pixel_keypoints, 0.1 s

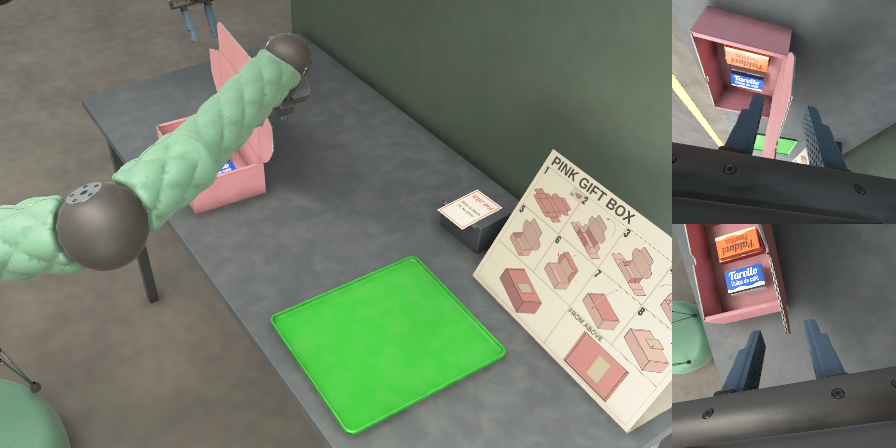R -131 -219 1500, -22 36 91, 89 -30 33, 40. L -317 -453 1765, 24 94 24, 89 -31 34, 40. Base. Camera 1077, -1 -75 -66

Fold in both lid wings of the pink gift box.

R443295506423346507444337504 L355148501377219500360225503 B500500500
